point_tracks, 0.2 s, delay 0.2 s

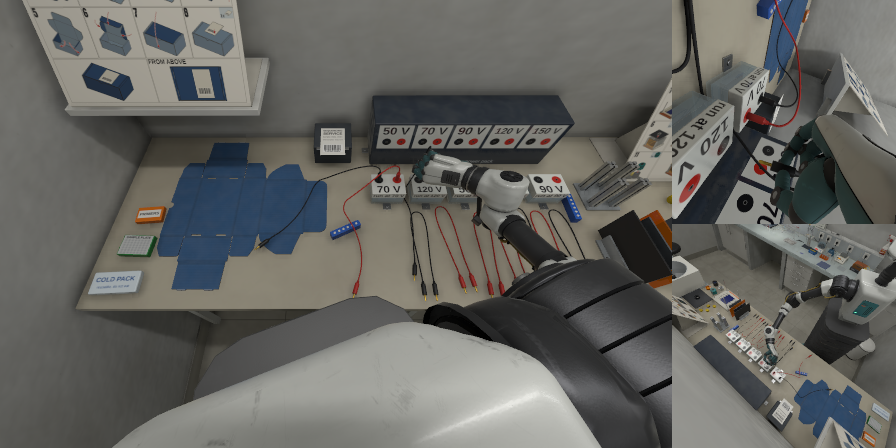R 245 -172 765, -11 -62 78, -99 10 -6, 0, tips 18 35 106, 19 55 108, 6 45 62, -10 43 56, -23 42 50. Base. Head -20 60. Camera 714, 0 -49 -87
0: (442.8, 182.1, 0.672)
1: (428.3, 159.5, 0.766)
2: (421.2, 160.1, 0.765)
3: (0.018, 0.035, 0.106)
4: (0.019, 0.055, 0.108)
5: (0.006, 0.045, 0.062)
6: (-0.010, 0.043, 0.056)
7: (-0.023, 0.042, 0.050)
base: (0.000, 0.000, 0.000)
head: (-0.350, 1.051)

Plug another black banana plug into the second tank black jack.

0: (435.5, 190.9, 0.719)
1: (422.1, 167.9, 0.811)
2: (415.5, 168.3, 0.809)
3: (0.019, 0.048, 0.099)
4: (0.022, 0.040, 0.098)
6: (-0.011, 0.043, 0.056)
7: (-0.022, 0.042, 0.050)
